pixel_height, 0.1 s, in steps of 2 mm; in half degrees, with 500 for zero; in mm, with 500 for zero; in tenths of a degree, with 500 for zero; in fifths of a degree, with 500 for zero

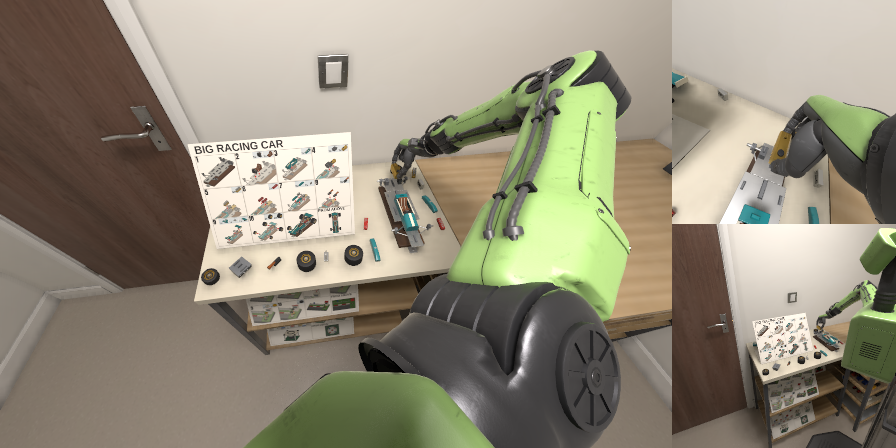R 199 528 641, -26 97 -2, -12 -2 99, 29, tips 14 17 124, 15 77 125, 6 45 63, -10 43 55. Base. Head -38 52. Camera 638, 0 79 62, 100 0 0

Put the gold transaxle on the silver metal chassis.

R394175040500500500485t506542485i506457482m500500500r500500500 B500500500
